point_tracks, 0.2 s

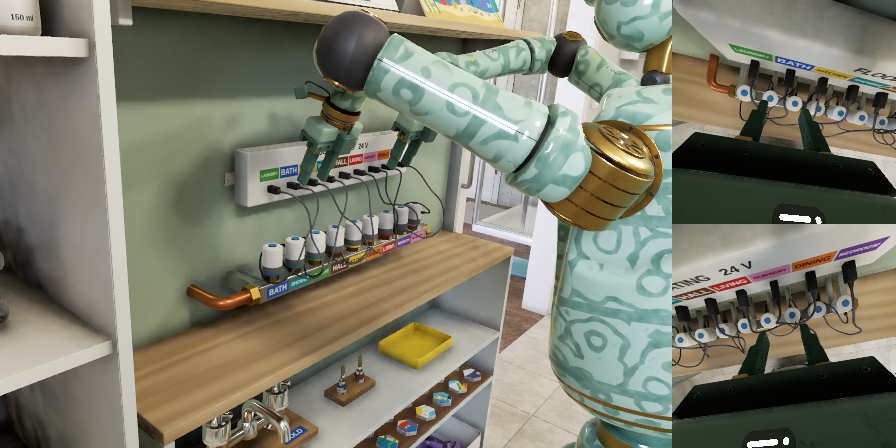R 140 -138 1244, -35 78 52, 66 -19 73, 44. L -43 -91 1064, -36 77 53, 66 -19 73, 44. Base. Camera 515, 5 -95 -30
0: (421.7, 113.0, 1.181)
1: (390.0, 162.5, 1.221)
2: (406.6, 159.2, 1.267)
10: (335.6, 120.0, 1.001)
11: (323.8, 172.6, 1.088)
12: (300.7, 177.0, 1.041)
base: (0.000, 0.000, 0.000)

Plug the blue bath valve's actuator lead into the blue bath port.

0: (445.3, 114.9, 1.163)
1: (412.3, 165.0, 1.203)
2: (428.5, 161.7, 1.249)
10: (352.0, 122.6, 0.970)
11: (338.7, 176.9, 1.056)
12: (315.8, 181.6, 1.009)
